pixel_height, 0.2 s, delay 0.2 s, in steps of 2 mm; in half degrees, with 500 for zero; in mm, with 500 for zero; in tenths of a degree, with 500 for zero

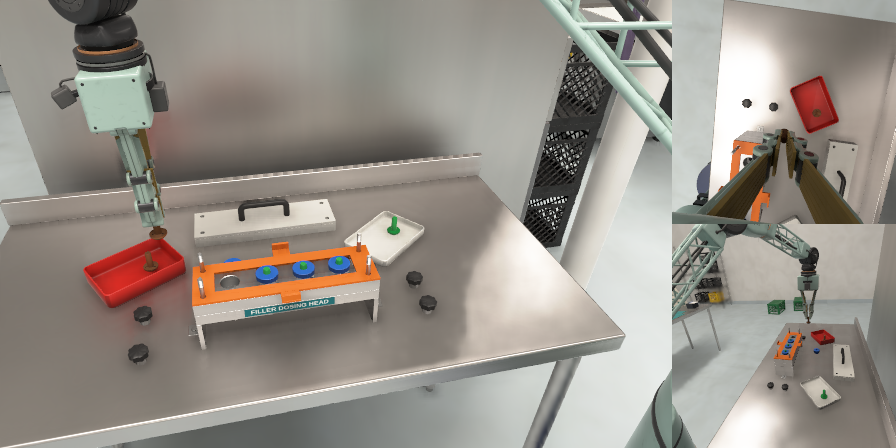R -297 452 684, 2 100 -1, -22 1 98, 10. Base. Camera 1505, 1 57 82, 100 -1 0

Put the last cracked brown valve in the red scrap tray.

R115220503501500502490 B500500500
